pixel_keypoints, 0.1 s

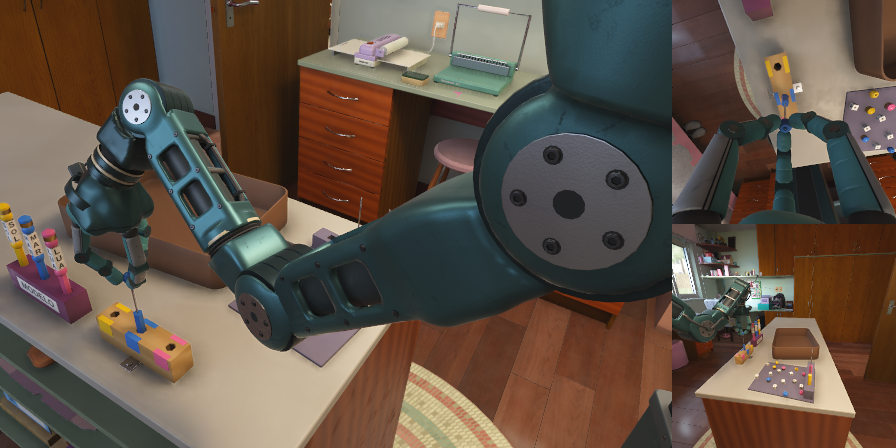R -289 68 676, -6 83 56, 96 -10 26, 12, tips 0 -13 153, 14 8 153, -12 7 152. Base. Camera 614, 6 -83 -56

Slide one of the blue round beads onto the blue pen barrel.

R279483519287590519302588514t500505498i492495496m507495496 B500500500
